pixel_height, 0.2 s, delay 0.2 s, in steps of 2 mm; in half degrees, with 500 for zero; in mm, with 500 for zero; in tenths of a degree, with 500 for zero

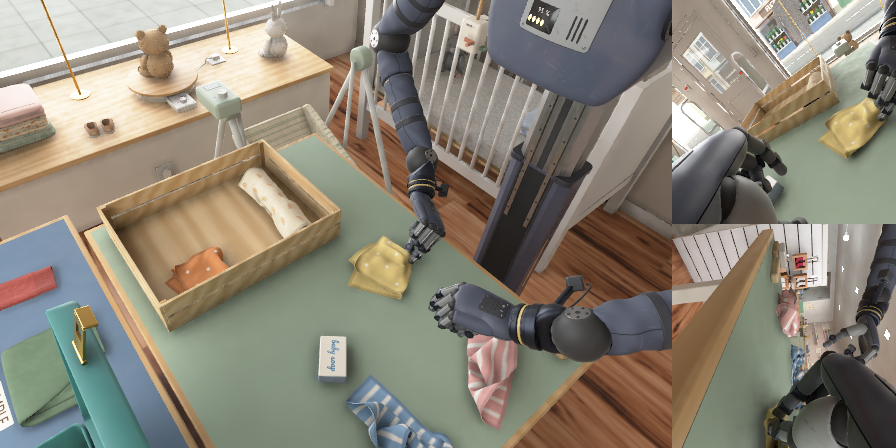R 191 786 656, -49 67 -55, 55 -26 -80, 0, tips 15 38 125, 17 52 126, 7 44 63, -10 41 57, -21 41 51. L 216 686 435, -31 93 21, 76 38 -54, 30, tips 15 -16 124, 15 -78 125, 7 -44 75, -10 -40 66, -22 -40 59. Base. Camera 1604, 2 72 69, 100 -3 0

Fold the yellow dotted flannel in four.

R411254412500500500501t502524490i505477489m500500500r500502499l500501500 L447318459500500500501t500500500m500500500l500500500 B500500500
